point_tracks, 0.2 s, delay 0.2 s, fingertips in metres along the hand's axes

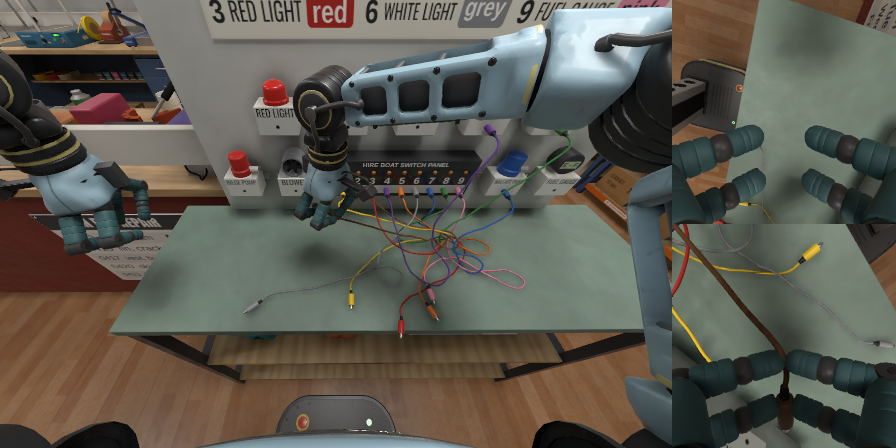R -15 -11 451, -2 66 75, -64 57 -52, 0, tips 19 -7 108, 19 9 109, -19 12 108, -19 -11 108. L -326 16 363, 0 67 74, -27 -72 64, 25, tips 19 21 109, 19 -21 109, -19 -21 109, -19 21 109. Base. Head 0 48. Camera 502, 0 -67 -74
0: (326.9, 167.0, 0.361)
1: (330.8, 214.8, 0.457)
2: (324.3, 220.4, 0.446)
3 thumb: (0.019, -0.007, 0.108)
4 index: (0.019, 0.009, 0.109)
5 middle: (-0.019, 0.012, 0.108)
6 ring: (-0.019, -0.011, 0.108)
10: (67.4, 170.3, 0.273)
11: (137.6, 222.7, 0.377)
12: (128.9, 243.6, 0.348)
13 thumb: (0.019, 0.021, 0.109)
14 index: (0.019, -0.021, 0.109)
15 middle: (-0.019, -0.021, 0.109)
16 ring: (-0.019, 0.021, 0.109)
base: (0.000, 0.000, 0.000)
head: (-0.001, 0.838)

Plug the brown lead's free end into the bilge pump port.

0: (326.9, 166.9, 0.362)
1: (330.8, 214.8, 0.457)
2: (324.3, 220.3, 0.446)
3 thumb: (0.019, 0.001, 0.103)
4 index: (0.019, -0.004, 0.099)
5 middle: (-0.019, 0.001, 0.100)
6 ring: (-0.019, 0.000, 0.100)
10: (67.8, 170.2, 0.274)
11: (137.7, 222.6, 0.378)
12: (129.0, 243.6, 0.348)
13 thumb: (0.019, 0.022, 0.109)
base: (0.000, 0.011, 0.000)
head: (-0.003, 0.837)
